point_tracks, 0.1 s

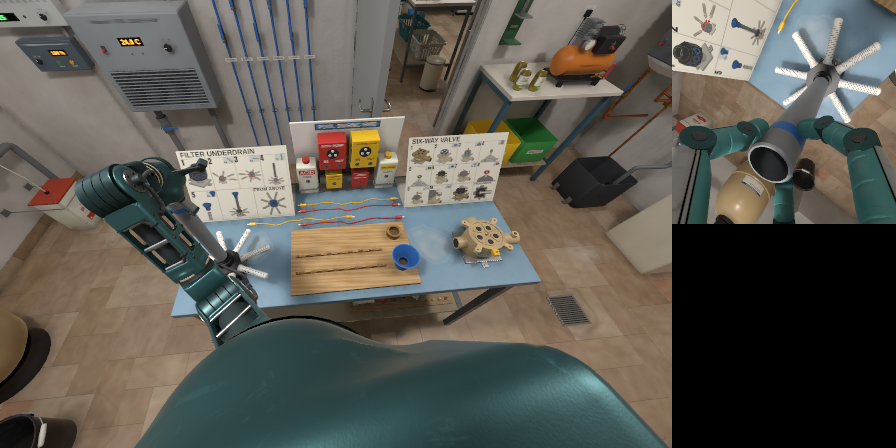R -388 -47 598, -21 30 93, 8 95 -29, 34, tips 0 -25 151, 20 12 152, -24 14 152. Base. Head -26 55. Camera 1711, 0 -57 -82
0: (155.9, 181.9, 0.487)
1: (180.2, 194.2, 0.606)
2: (177.7, 214.5, 0.590)
3: (0.000, -0.025, 0.151)
4: (0.020, 0.012, 0.152)
5: (-0.024, 0.014, 0.152)
base: (0.000, 0.000, 0.000)
head: (-0.451, 0.960)

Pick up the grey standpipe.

0: (157.2, 183.0, 0.489)
1: (180.7, 197.6, 0.606)
2: (178.9, 212.2, 0.595)
3: (0.000, 0.003, 0.137)
4: (-0.021, -0.008, 0.119)
5: (0.018, -0.009, 0.119)
